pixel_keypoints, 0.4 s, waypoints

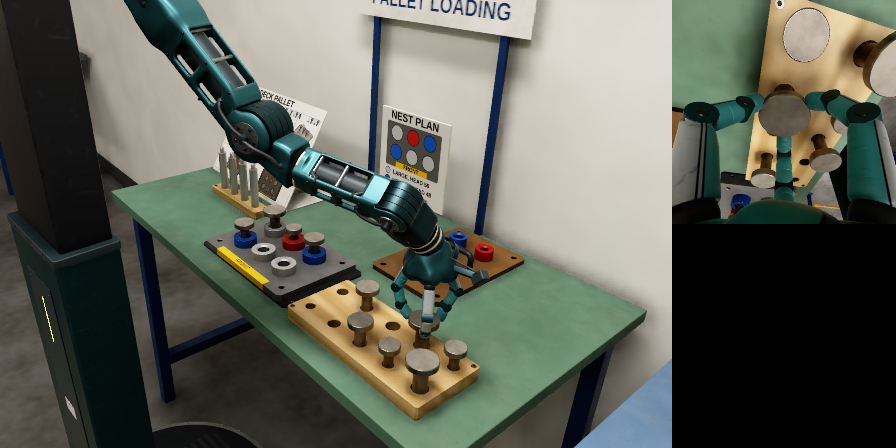R 157 168 1023, -2 89 45, -92 16 -36, 49, tips 0 -32 152, 29 17 152, -28 16 152. Base. Camera 1511, 1 -90 -45

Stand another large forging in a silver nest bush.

R592528494599612492574622496t500523490i470483485m529483486 B500500500
